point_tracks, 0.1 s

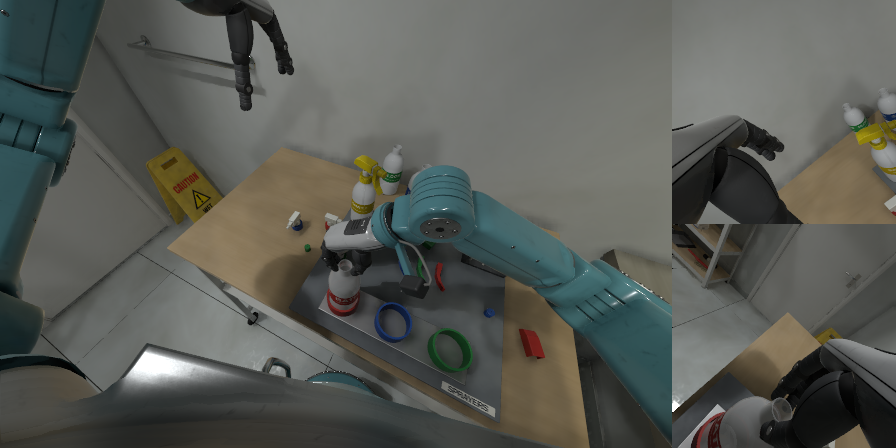R 16 82 425, -1 65 76, -92 -31 25, 21, tips 14 27 125, 21 63 126, 4 63 125. L -109 -225 356, 5 55 84, -40 78 -48, 96, tips 15 12 123, 21 -106 124, 4 -106 125. Base. Camera 1397, 0 -62 -78
0: (346.7, 225.9, 0.333)
1: (353.7, 270.1, 0.420)
2: (333.8, 262.3, 0.430)
3: (0.014, 0.027, 0.125)
4: (0.021, 0.063, 0.126)
5: (0.004, 0.063, 0.125)
10: (234.0, -31.0, 0.256)
11: (244.7, 100.5, 0.328)
12: (285.1, 65.7, 0.384)
13: (0.015, 0.012, 0.123)
14: (0.021, -0.106, 0.124)
15: (0.004, -0.106, 0.125)
base: (0.000, 0.000, 0.000)

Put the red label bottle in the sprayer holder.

0: (346.9, 223.2, 0.328)
1: (354.6, 268.7, 0.414)
2: (333.1, 260.5, 0.425)
3: (0.014, 0.026, 0.125)
4: (0.021, 0.066, 0.126)
5: (0.004, 0.065, 0.125)
10: (234.1, -30.9, 0.256)
11: (244.7, 100.5, 0.329)
12: (285.2, 65.7, 0.384)
